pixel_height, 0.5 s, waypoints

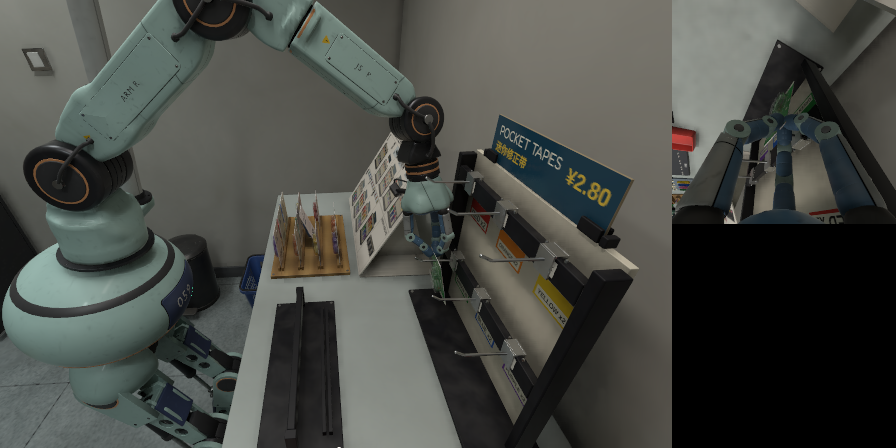R 184 385 519, 20 96 -20, 98 -20 4, 0, tips 0 -8 146, 5 4 146, -6 4 145. Base. Camera 530, -1 53 85, 100 2 0

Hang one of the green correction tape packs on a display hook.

R438249143501499489505t500514492i484490488m516490489 B500500500
